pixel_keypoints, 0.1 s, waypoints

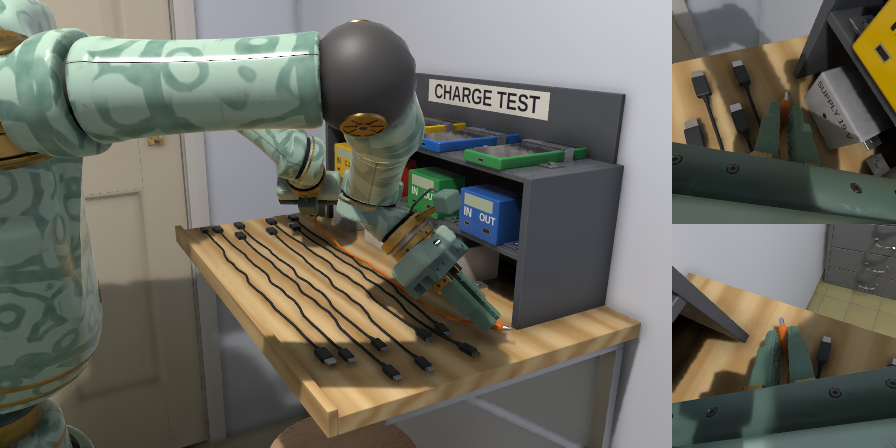R 185 115 751, 68 72 -17, -49 27 -83, 10. L -37 -28 1175, 10 38 92, 99 1 -11, 10. Base. Camera 372, -1 -95 -30

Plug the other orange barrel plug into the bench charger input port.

R558488467632584478629593486 L453409473476454472464454475 B500500499
